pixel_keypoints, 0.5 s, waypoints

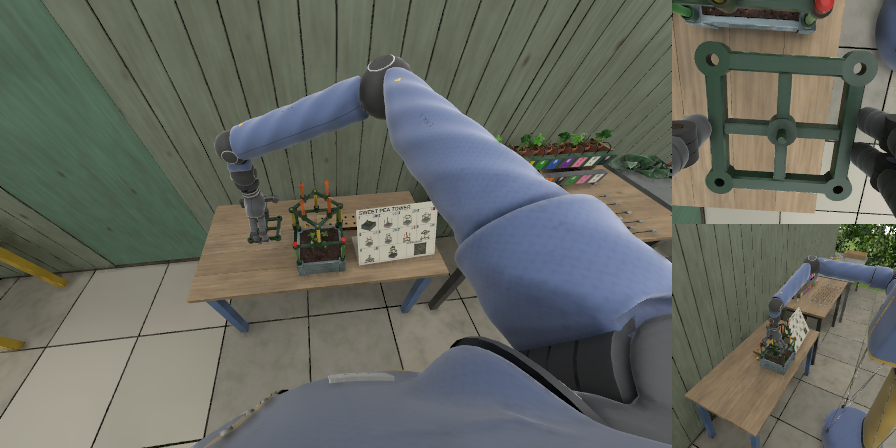R -287 11 901, 0 64 77, 11 77 -63, 111, tips 0 -69 177, 15 65 178, -15 65 178. Base. Camera 1040, 0 -65 -76

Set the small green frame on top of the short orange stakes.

R429421395438445405436477407t500521500i500483500m500484500 B500500500
